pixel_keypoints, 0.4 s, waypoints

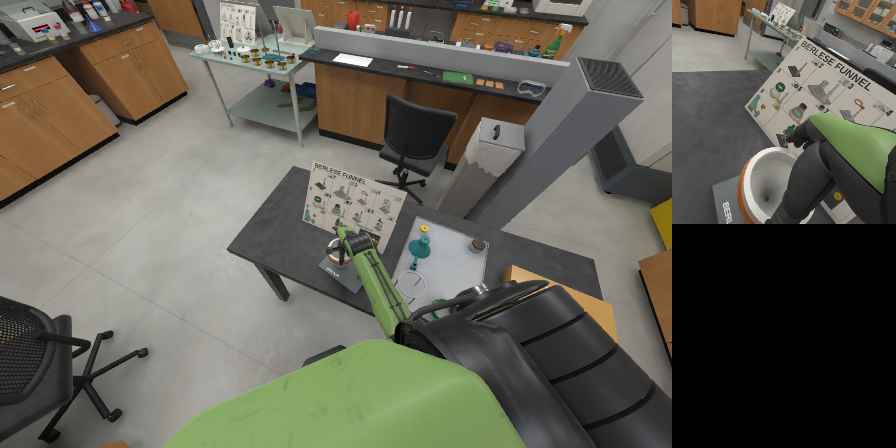R 14 88 854, -16 57 80, -5 -82 57, 96, tips 15 -18 120, 21 110 122, 4 112 122, -13 113 118. Base. Camera 912, 0 -56 -83

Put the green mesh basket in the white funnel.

R509498460504548463502507466t500500500i500504498m500500500r500500500 B500500500
